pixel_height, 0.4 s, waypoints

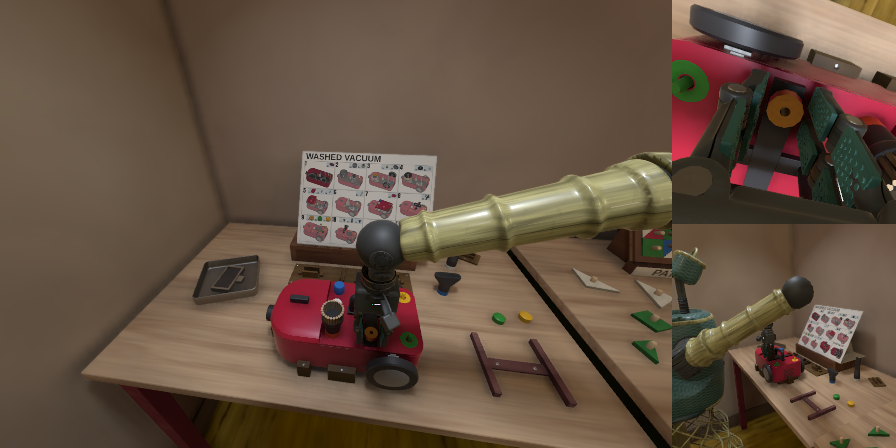R 78 471 324, 0 100 0, -99 0 12, 37. Base. Camera 625, 0 52 85, 100 0 0

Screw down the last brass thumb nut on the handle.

R370329155500427500500 B500500500
